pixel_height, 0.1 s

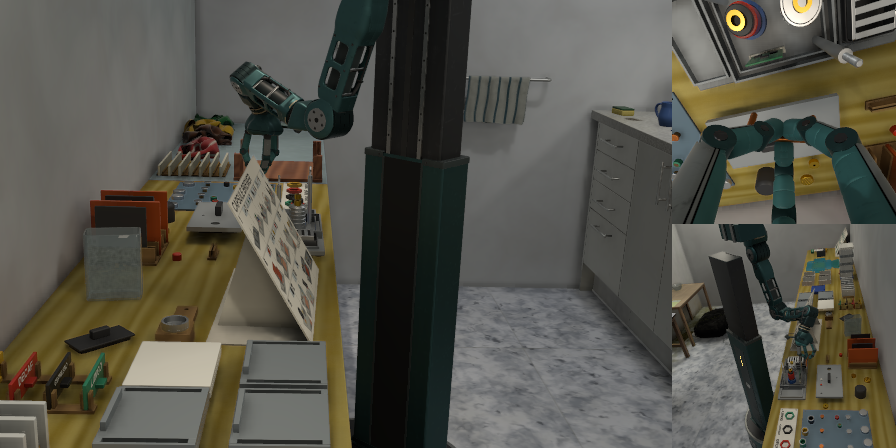R -178 446 2070, -7 100 0, -66 -4 -75, 4, tips 0 -8 151, 5 3 151, -14 8 152. Base. Camera 620, 1 27 96, 100 -3 0

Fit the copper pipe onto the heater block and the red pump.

R280167179501486497496t500507496i488494493m514492492 B500500500
